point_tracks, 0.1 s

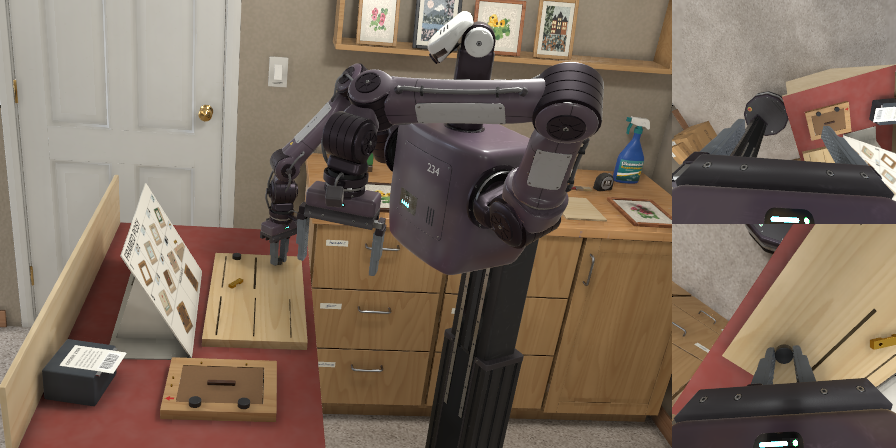R -162 98 2111, -9 91 41, -66 25 -71, 25. L 3 57 1215, -9 91 41, -95 -19 23, 110. Base. Camera 1020, 9 -91 -41
0: (280.1, 219.1, 2.062)
1: (283.2, 255.6, 2.126)
2: (271.9, 260.1, 2.095)
10: (343.5, 189.9, 1.165)
11: (299.0, 250.1, 1.229)
12: (375.4, 266.5, 1.200)
base: (0.000, 0.000, 0.000)

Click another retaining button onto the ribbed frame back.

0: (275.0, 221.3, 2.019)
1: (275.2, 259.7, 2.075)
2: (270.0, 261.8, 2.060)
10: (343.5, 190.0, 1.165)
11: (299.0, 250.2, 1.229)
12: (375.3, 266.7, 1.199)
